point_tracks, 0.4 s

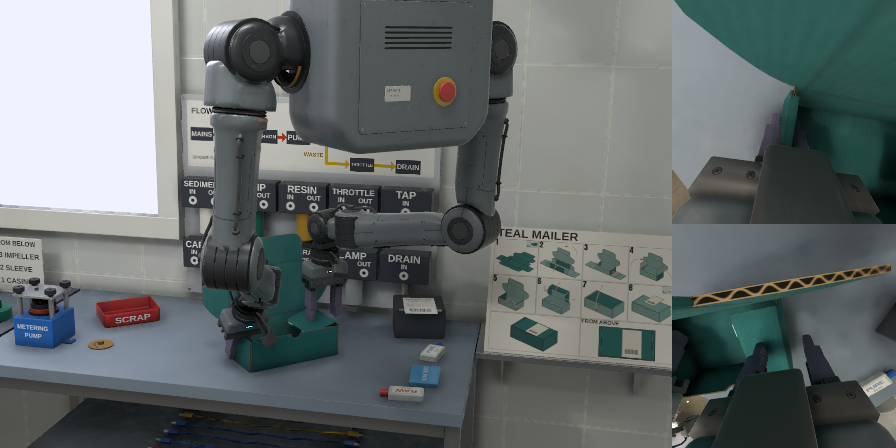R -30 202 1980, -4 96 29, 86 -11 49, 52. L -225 280 1912, -27 74 62, 86 -11 50, 14. Base. Camera 731, 1 -97 -23
0: (324.0, 261.6, 1.945)
1: (308.1, 313.4, 1.962)
2: (335.5, 308.4, 1.998)
10: (244.8, 313.1, 1.838)
11: (240.7, 348.0, 1.921)
12: (226.8, 350.8, 1.904)
base: (0.000, 0.000, 0.000)

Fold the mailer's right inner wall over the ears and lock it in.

0: (331.3, 291.2, 1.938)
1: (305.2, 330.7, 1.992)
2: (332.3, 325.6, 2.027)
10: (245.5, 318.2, 1.836)
11: (239.9, 352.0, 1.920)
12: (227.6, 354.4, 1.905)
